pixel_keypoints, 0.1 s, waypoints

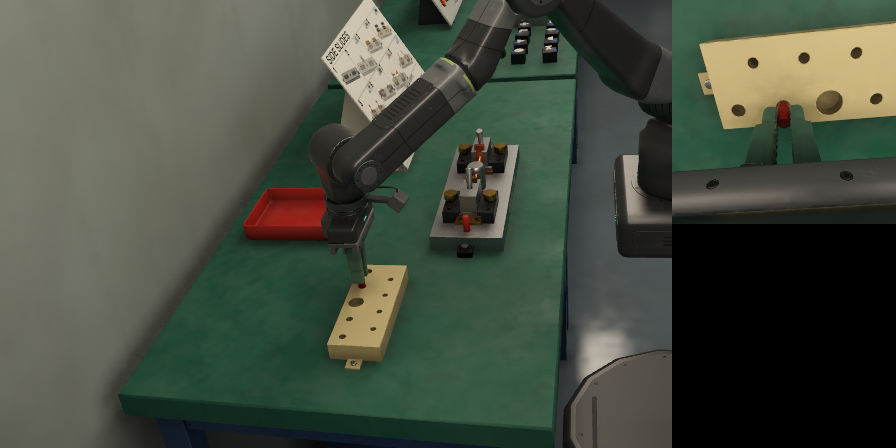R 39 81 1380, 15 85 51, -26 53 -80, 11. Base. Camera 830, -15 -85 -51

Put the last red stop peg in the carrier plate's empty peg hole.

R509449487521538484518549490 B500500500
